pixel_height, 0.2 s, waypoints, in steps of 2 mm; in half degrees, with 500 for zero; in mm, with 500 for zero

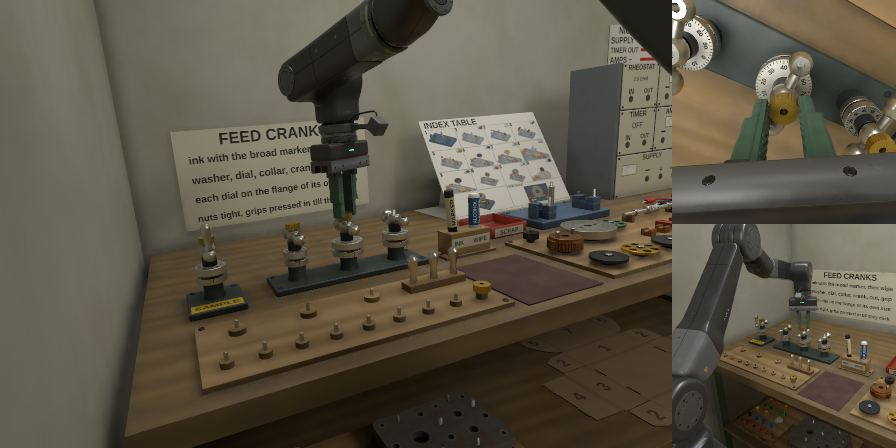R 4 147 743, 0 100 0, -62 0 -78, 23. Camera 1129, -2 22 97, 100 8 0

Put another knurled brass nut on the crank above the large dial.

R344209491500499500510
